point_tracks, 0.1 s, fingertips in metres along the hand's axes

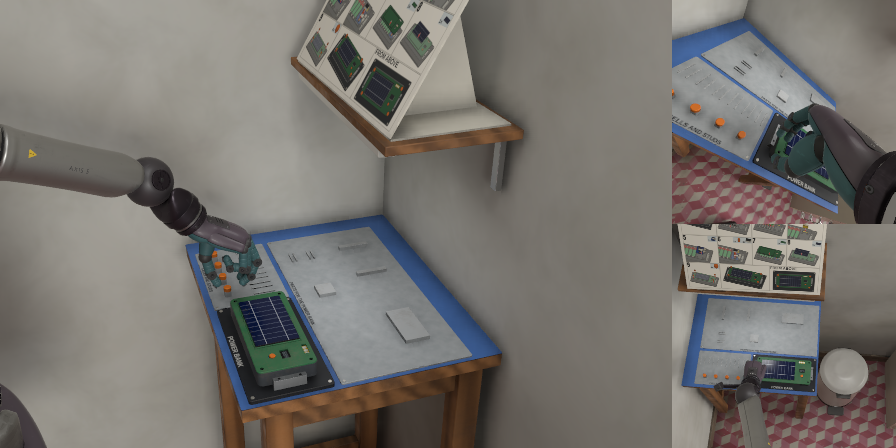R -183 93 1321, 1 88 47, 95 -16 28, 28, tips 15 25 124, 24 67 126, 6 68 125, -10 41 66, -21 39 60. Base. Camera 771, 0 -89 -47
0: (223.2, 214.9, 1.265)
1: (215.2, 279.4, 1.315)
2: (242.6, 274.3, 1.328)
3 thumb: (0.015, 0.025, 0.124)
4 index: (0.024, 0.067, 0.126)
5 middle: (0.006, 0.068, 0.125)
6 ring: (-0.010, 0.041, 0.066)
7 little: (-0.021, 0.039, 0.060)
base: (0.000, 0.000, 0.000)

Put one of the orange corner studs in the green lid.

0: (217.6, 212.8, 1.320)
1: (214.4, 274.1, 1.372)
2: (235.0, 270.0, 1.382)
3 thumb: (0.016, 0.034, 0.122)
4 index: (0.023, 0.062, 0.124)
5 middle: (0.006, 0.062, 0.123)
6 ring: (-0.010, 0.041, 0.065)
7 little: (-0.021, 0.039, 0.059)
